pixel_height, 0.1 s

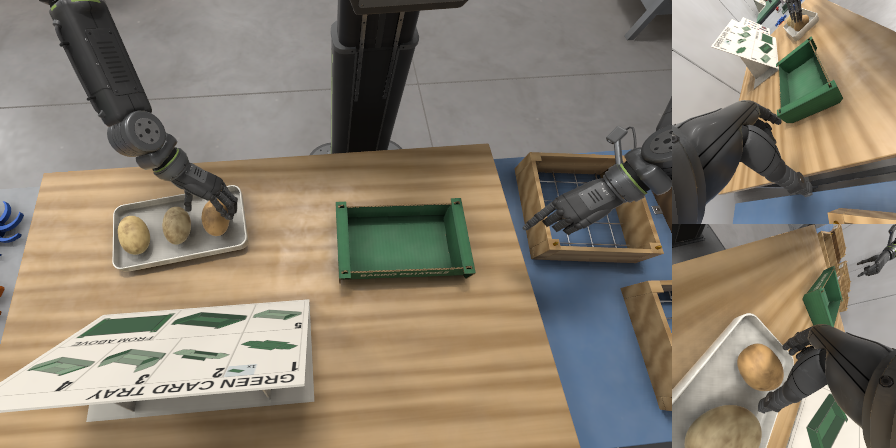R -252 673 306, -13 92 -37, 99 15 2, 74, tips 12 -4 105, 17 83 105, 4 83 105, -10 83 102, -23 80 90. L 417 602 260, 0 100 0, 92 0 39, 61, tips 12 11 103, 13 -89 104, 5 -37 62, -8 -34 55, -18 -33 50. Base. Camera 745, 2 93 37, 100 -2 0

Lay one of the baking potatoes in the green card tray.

R213213044500501500499t501500500m500500500r500500500l499503498 L549216142500500500501t501500500i500500500m500500500r500500500l500500501 B500500500
